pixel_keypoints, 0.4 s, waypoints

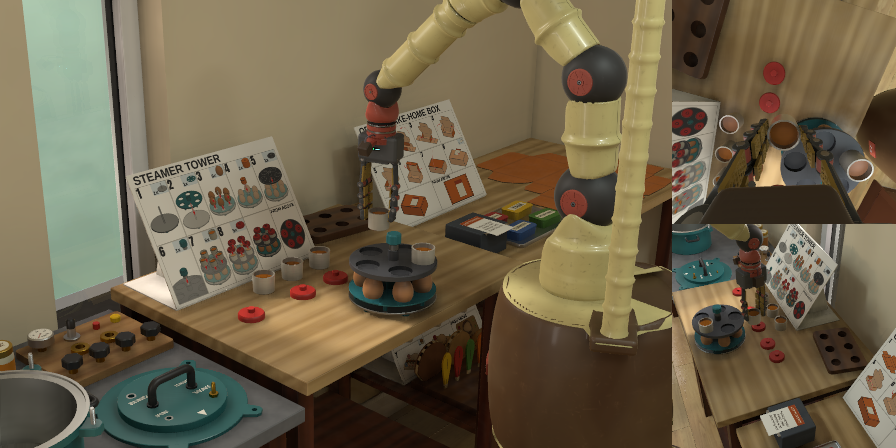R 97 -30 2229, -1 93 37, 90 16 -40, 48. Base. Camera 928, 0 -93 -36

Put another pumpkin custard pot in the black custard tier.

R564414473549490471576495474 B500500500
